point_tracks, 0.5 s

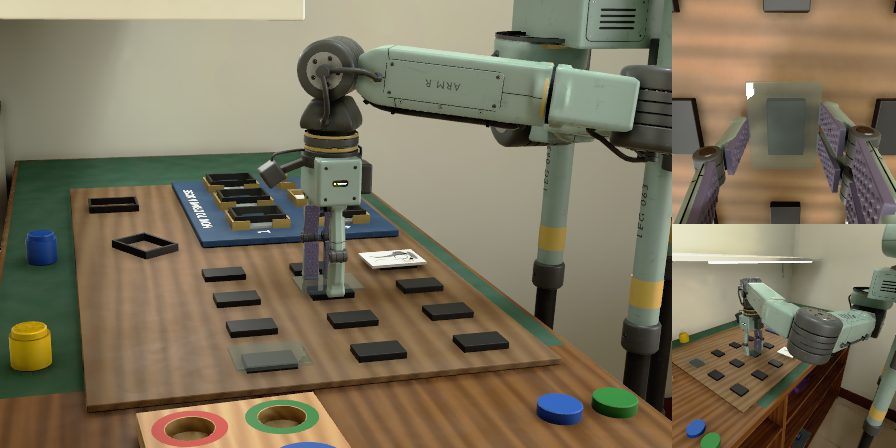R -9 59 1154, -2 96 27, -27 -27 92, 55. Base. Camera 1209, 2 -96 -27
0: (329.4, 174.8, 1.121)
1: (335.7, 282.3, 1.119)
2: (319.1, 262.7, 1.188)
base: (0.000, 0.000, 0.000)

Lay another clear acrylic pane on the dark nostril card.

0: (328.5, 132.2, 1.179)
1: (333.2, 233.8, 1.182)
2: (318.6, 217.1, 1.247)
